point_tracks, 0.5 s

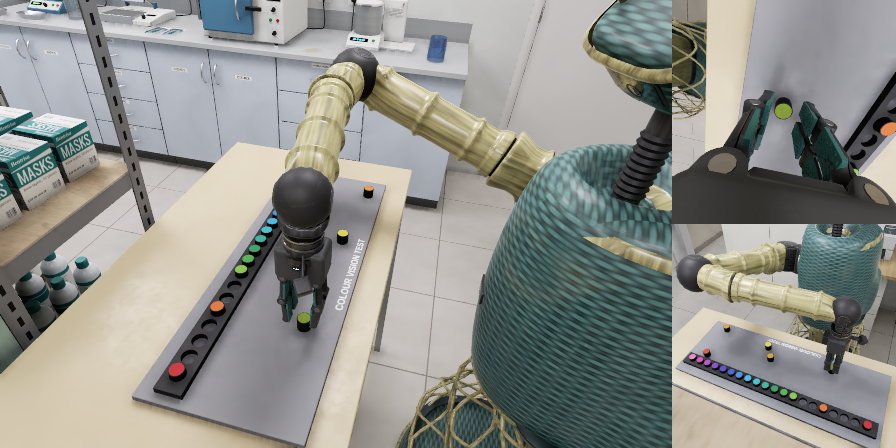R -56 145 736, -5 79 61, -97 -18 17, 36. Camera 1486, 4 -80 -60
0: (302.6, 255.1, 0.663)
1: (318.0, 310.0, 0.731)
2: (287.5, 303.1, 0.740)

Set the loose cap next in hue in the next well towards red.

0: (302.8, 265.1, 0.677)
1: (308.3, 315.8, 0.748)
2: (297.5, 313.4, 0.751)
